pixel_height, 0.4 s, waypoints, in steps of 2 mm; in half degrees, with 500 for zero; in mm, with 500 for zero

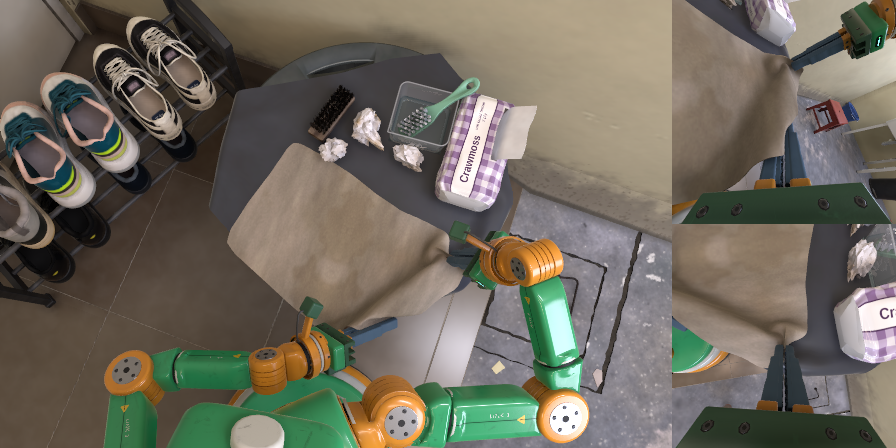R 203 964 161, -25 95 18, 57 -1 82, 2. L 87 980 54, 81 48 33, 58 -72 -39, 2. Camera 1475, 0 98 22, 100 0 0

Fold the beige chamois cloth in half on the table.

R450244264504496499498 L382310261471490485498
